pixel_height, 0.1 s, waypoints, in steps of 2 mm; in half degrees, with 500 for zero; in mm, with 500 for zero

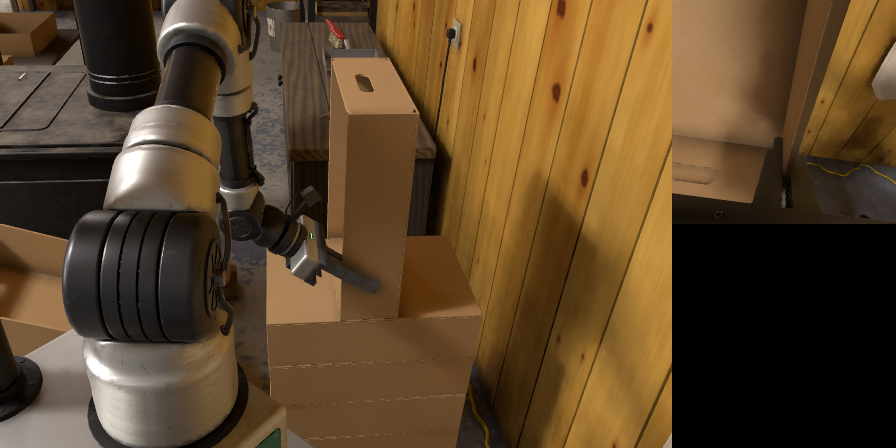R 83 683 870, 81 58 8, 10 0 -99, 5. Camera 1426, 1 54 84, 100 -3 0

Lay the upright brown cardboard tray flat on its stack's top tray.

R366279376500500500496
